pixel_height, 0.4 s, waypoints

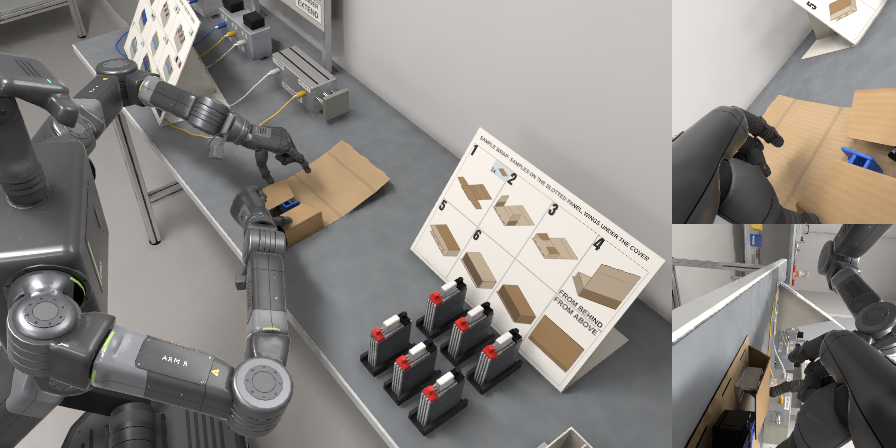R -157 996 995, 36 54 76, -82 -20 54, 71, tips 9 -11 123, 15 106 124, 6 44 74, -10 40 66, -22 39 59. L -113 992 1105, 31 95 0, -95 31 -1, 50, tips 19 -4 125, 15 -94 126, 6 -43 74, -10 -40 66, -21 -40 59. Base. Camera 1055, 0 72 69, 100 0 0

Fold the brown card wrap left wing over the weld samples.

R264209055500500504502t510497499i501499500m500500500r500500500l500500500 L285165081500502500503t498503499i500500500m500500500r500500500l499500499 B500501500
